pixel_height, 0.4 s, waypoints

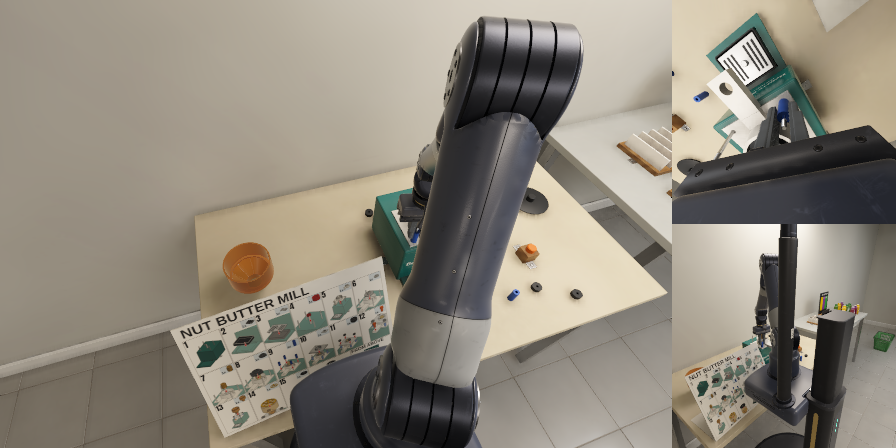R 197 660 478, 0 100 0, -100 0 -5, 16. Base. Head -17 53. Camera 850, 0 80 61, 100 0 0

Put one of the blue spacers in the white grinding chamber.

R415231190500500500511 B500500500
